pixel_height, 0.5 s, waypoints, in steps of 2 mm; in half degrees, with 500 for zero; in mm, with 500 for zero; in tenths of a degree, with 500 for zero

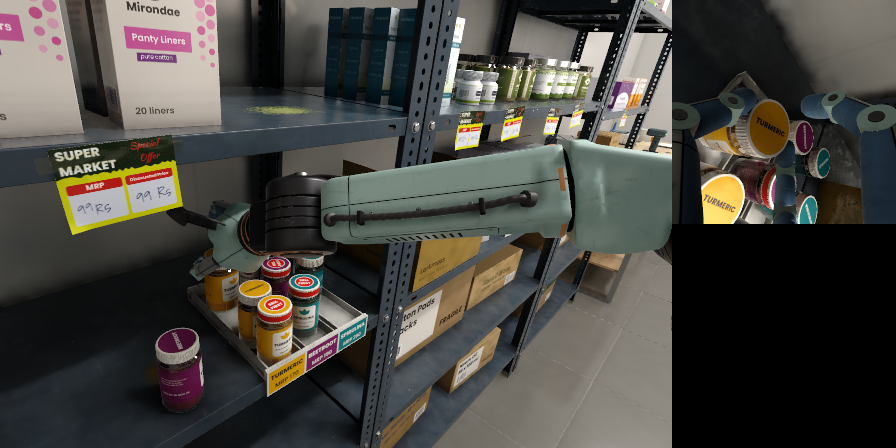R -162 283 528, -55 51 66, 51 -43 75, 46, tips 0 -33 147, 21 12 144, -30 19 147. Base. Camera 1295, 3 40 91, 100 -8 0

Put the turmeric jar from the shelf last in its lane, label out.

R231251499501529500485t500507498i500500500m507490497 B500500500
